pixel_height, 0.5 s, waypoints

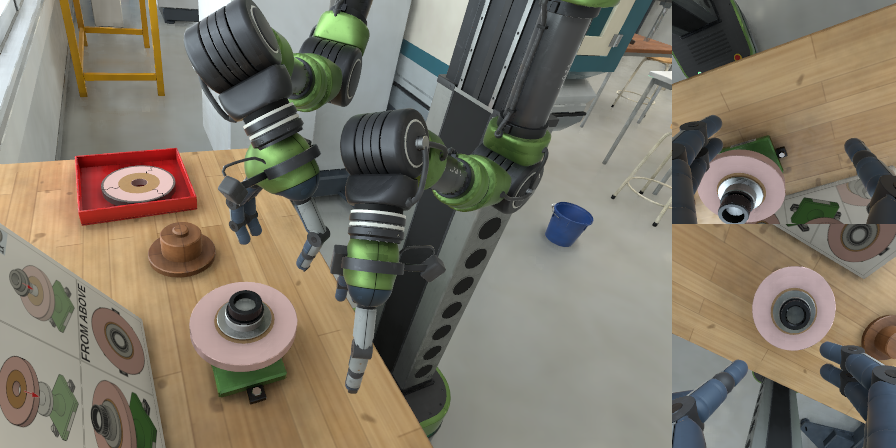R -24 358 421, 0 100 0, -85 0 52, 68, tips 0 -44 145, 12 42 147, -12 42 146. L 84 424 347, 0 100 0, 1 0 -100, 117, tips 0 68 145, 12 -66 147, -12 -66 146. Base. Camera 577, 9 60 80, 99 -15 0

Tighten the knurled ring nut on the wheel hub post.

done
